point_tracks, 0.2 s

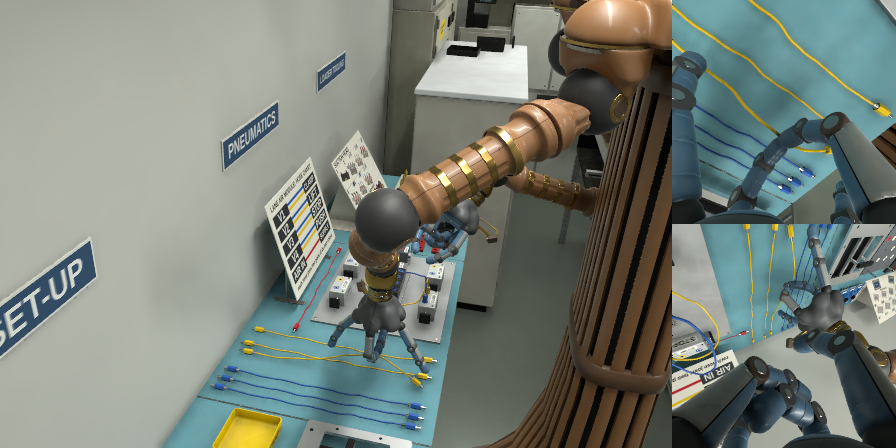R 230 75 1628, -66 75 -4, -56 -53 -64, 0, tips 0 27 138, 29 0 179, 0 -21 96, -30 0 179. L 102 334 1586, -2 89 45, 39 -40 83, 0, tips 0 7 163, 121 0 174, 0 -8 163, -128 0 172. Base. Camera 1071, 2 -90 -44
0: (453.4, 217.3, 1.634)
1: (425.2, 253.8, 1.635)
2: (421.6, 249.9, 1.622)
3: (0.000, 0.027, 0.138)
4: (0.029, 0.000, 0.179)
5: (0.000, -0.021, 0.096)
6: (-0.030, 0.000, 0.179)
10: (377.7, 315.7, 1.532)
11: (376.4, 352.6, 1.594)
12: (373.7, 357.2, 1.577)
13: (0.000, 0.007, 0.163)
14: (0.121, 0.000, 0.174)
15: (0.000, -0.008, 0.163)
16: (-0.128, 0.000, 0.172)
base: (0.000, 0.000, 0.000)

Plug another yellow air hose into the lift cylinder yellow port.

0: (453.3, 217.3, 1.634)
1: (425.2, 253.8, 1.635)
2: (421.6, 250.0, 1.622)
3: (0.000, 0.037, 0.119)
5: (0.000, -0.022, 0.103)
10: (375.9, 298.0, 1.511)
11: (375.2, 336.3, 1.573)
12: (372.3, 340.7, 1.556)
13: (0.000, -0.014, 0.143)
14: (0.115, 0.000, 0.177)
15: (0.000, 0.022, 0.132)
16: (-0.129, 0.000, 0.171)
